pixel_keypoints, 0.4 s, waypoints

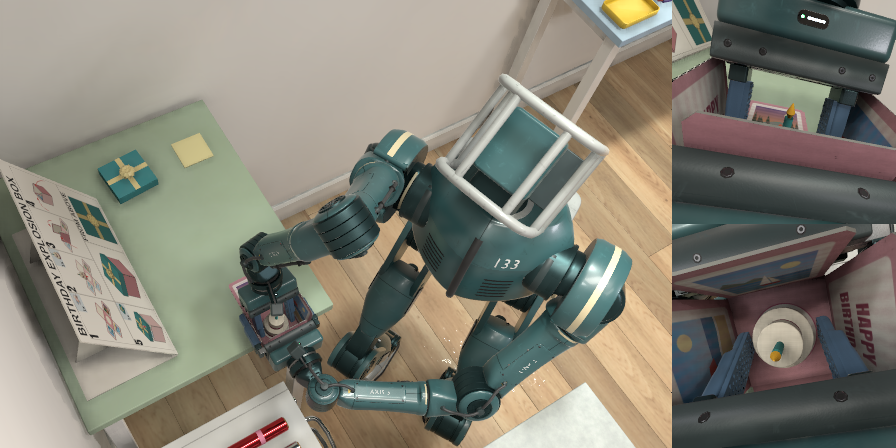R -126 205 1573, 9 73 68, -85 41 -33, 59. L -135 171 1553, -52 -76 39, 85 -41 33, 110. Base. Camera 2285, 9 -50 -86

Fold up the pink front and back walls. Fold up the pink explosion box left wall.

R430583492457627493421655491 L463694500461601500406645500 B500500500
